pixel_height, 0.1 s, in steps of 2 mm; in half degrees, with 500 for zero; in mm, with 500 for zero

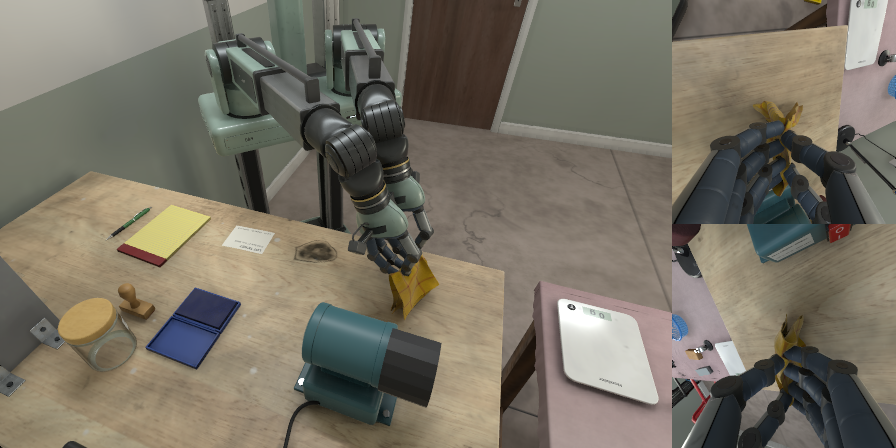R 111 494 434, 38 92 -12, -76 38 53, 0, tips 0 -7 146, 12 8 146, -12 6 148. L 137 495 480, 26 92 -30, 78 -38 -49, 0, tips 0 5 145, 12 -8 146, -12 -6 148. Camera 1482, -1 67 75, 100 2 0

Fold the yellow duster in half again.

R381266483499500498501t500511495i500494498m500491496 L392249482498500498500t500490496i500506498m500510495
